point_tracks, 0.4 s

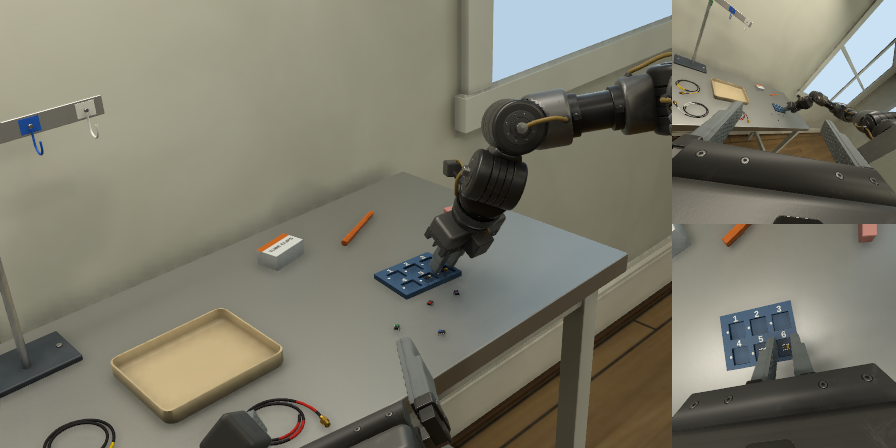R 171 59 1324, -24 58 78, 82 -30 48, 20. L -3 118 571, -5 -38 92, 88 -45 -14, 110. Camera 684, -7 -89 -45
0: (470.5, 215.8, 1.230)
1: (433.3, 264.5, 1.314)
2: (452.3, 256.3, 1.333)
10: (340.0, 519.0, 0.461)
11: (415.2, 354.2, 0.563)
12: (247.6, 433.9, 0.580)

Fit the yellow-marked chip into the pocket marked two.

0: (470.4, 215.9, 1.231)
1: (435.9, 263.4, 1.317)
2: (449.7, 257.5, 1.331)
10: (340.1, 519.1, 0.461)
11: (415.4, 354.2, 0.562)
12: (247.7, 433.9, 0.580)
